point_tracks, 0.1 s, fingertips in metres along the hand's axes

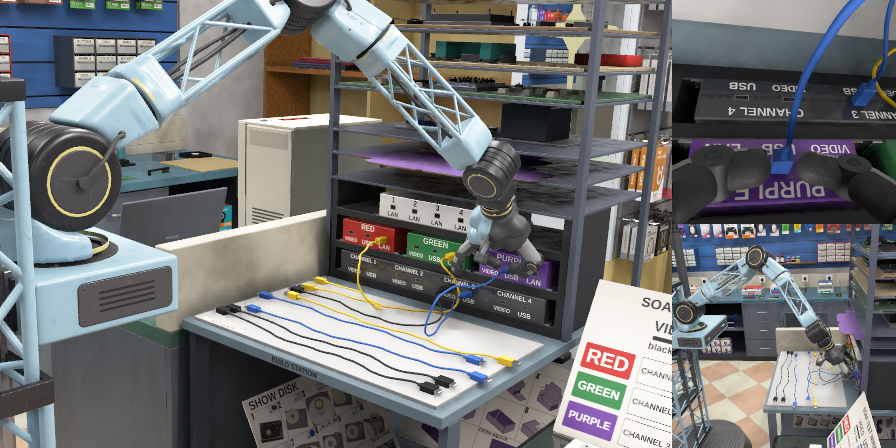R 343 90 1628, 24 67 70, -82 -25 51, 17, tips 0 -21 158, 30 95 176, 0 19 160, -30 95 176. Base. Camera 579, 3 -97 -23
0: (498.7, 228.1, 1.544)
1: (512.6, 270.2, 1.619)
2: (495.8, 265.1, 1.638)
3 thumb: (0.000, -0.021, 0.158)
4 index: (0.030, 0.095, 0.176)
5 middle: (0.000, 0.019, 0.160)
6 ring: (-0.030, 0.095, 0.176)
base: (0.000, 0.000, 0.000)

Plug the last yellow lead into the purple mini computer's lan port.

0: (496.4, 224.0, 1.529)
1: (511.6, 267.0, 1.603)
2: (492.4, 261.2, 1.624)
3 thumb: (0.000, -0.024, 0.158)
4 index: (0.030, 0.115, 0.164)
5 middle: (0.000, 0.022, 0.160)
6 ring: (-0.030, 0.114, 0.165)
